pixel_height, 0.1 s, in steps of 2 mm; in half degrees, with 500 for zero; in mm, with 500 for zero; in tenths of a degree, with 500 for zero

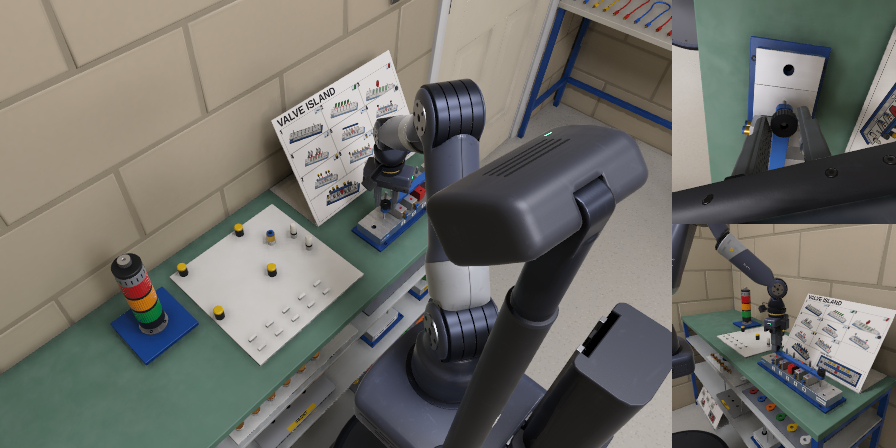R 124 1007 927, 1 100 1, -94 0 33, 29. Base. Camera 1904, 0 76 65, 100 0 0

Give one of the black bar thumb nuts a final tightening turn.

R385202448500500500471 B500500500
